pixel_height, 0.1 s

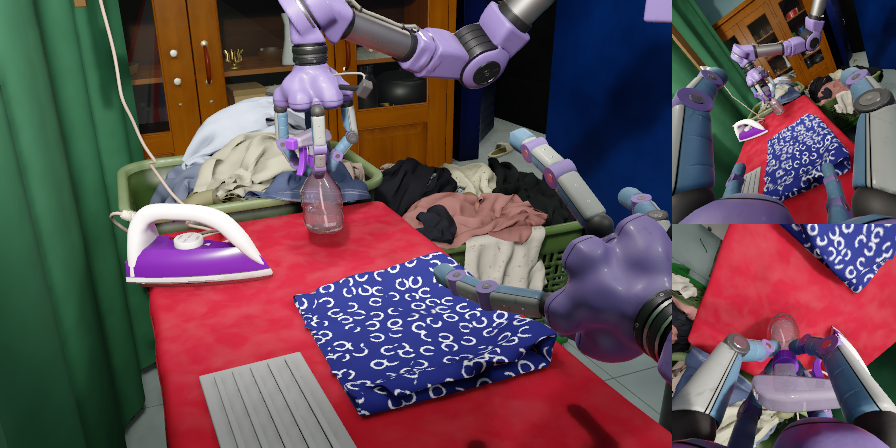R -46 322 1083, 1 100 0, -99 1 -15, 20, tips 0 -20 177, 22 1 178, 0 20 178, -19 1 178. L 206 270 614, -25 0 97, 94 -26 24, 195, tips 0 110 179, 110 0 179, 0 -110 179, -110 0 179. Camera 491, -2 37 93, 100 4 0

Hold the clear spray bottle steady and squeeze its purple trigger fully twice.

R311160165500517500485t498526482i460499470m500466476r539499469 L540236220500500500500t500500500i500500500m500501500r500500500
